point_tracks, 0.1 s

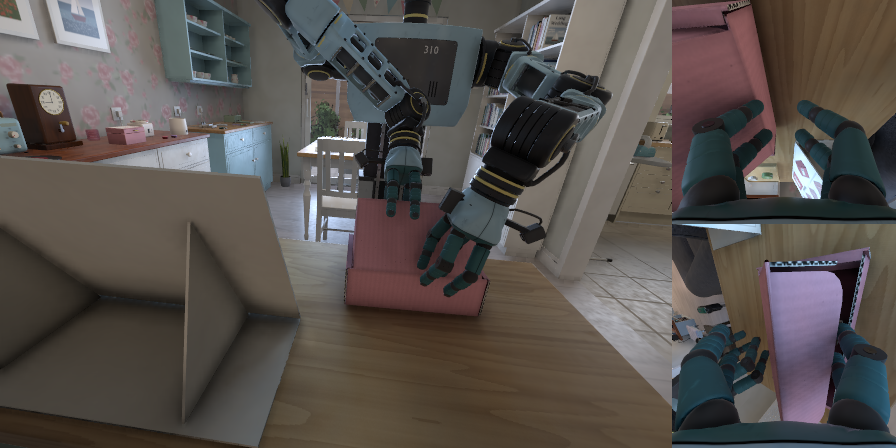R 113 -7 541, -12 97 -22, 9 23 97, 109, tips 19 -64 131, 19 61 132, -19 61 132, -19 -64 131. L 150 75 446, -38 83 40, -15 37 -91, 34, tips 19 21 131, 19 -29 131, -19 -21 131, -19 21 131. Base. Camera 323, 5 -92 -38
0: (402.4, 157.8, 0.567)
1: (402.1, 209.2, 0.479)
2: (393.8, 226.9, 0.603)
3: (0.019, -0.064, 0.131)
4: (0.019, 0.061, 0.132)
5: (-0.019, 0.061, 0.132)
6: (-0.019, -0.064, 0.131)
10: (482.3, 203.8, 0.398)
11: (438.9, 283.3, 0.422)
12: (433.3, 264.1, 0.471)
13: (0.019, 0.021, 0.131)
14: (0.019, -0.029, 0.131)
15: (-0.019, -0.021, 0.131)
16: (-0.019, 0.021, 0.131)
base: (0.000, 0.000, 0.000)

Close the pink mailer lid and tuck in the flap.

0: (402.7, 156.4, 0.568)
1: (402.2, 207.5, 0.480)
2: (394.2, 225.4, 0.603)
4: (0.019, 0.060, 0.132)
5: (-0.019, 0.053, 0.134)
10: (480.1, 208.4, 0.404)
11: (438.3, 291.7, 0.415)
12: (430.1, 263.0, 0.488)
14: (0.019, -0.054, 0.132)
